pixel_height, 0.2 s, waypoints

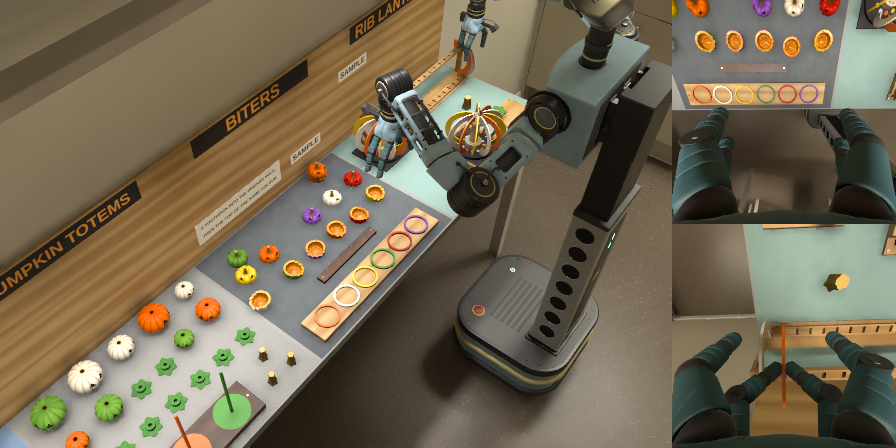R 442 1356 1997, 0 100 0, -65 0 -76, 87, tips 19 -52 131, 19 51 131, -19 8 130, -19 -9 129. L 118 1174 1262, 0 100 0, 64 0 76, 112, tips 19 66 131, 19 -66 131, -19 -66 131, -19 66 131. Base. Camera 1514, -1 75 66, 100 2 0

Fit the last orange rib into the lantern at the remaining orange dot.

R470040201500526500499i500500500m500495498r500505498 L389155340 B500500500
